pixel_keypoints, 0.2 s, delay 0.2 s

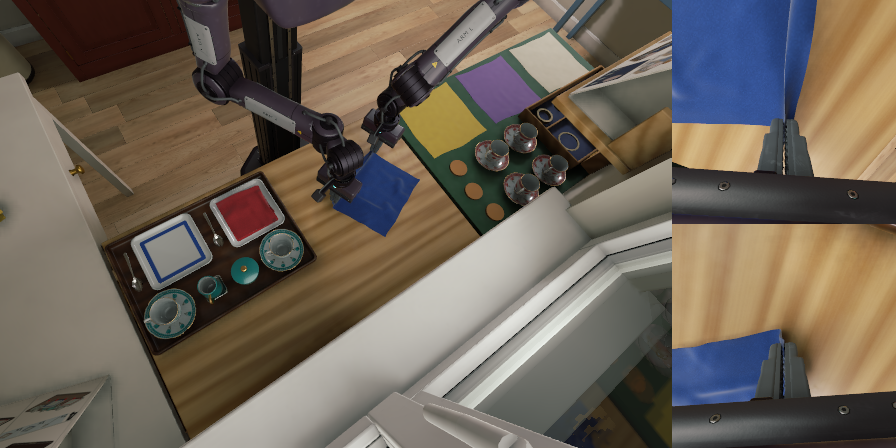R -2 -75 915, -11 35 93, -82 -57 11, 2. L 121 -236 991, -12 35 93, -82 -57 11, 2. Base. Camera 886, 12 -35 -93

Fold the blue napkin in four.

R495428528492459525489456524 L538348525529383521532386523 B500500500
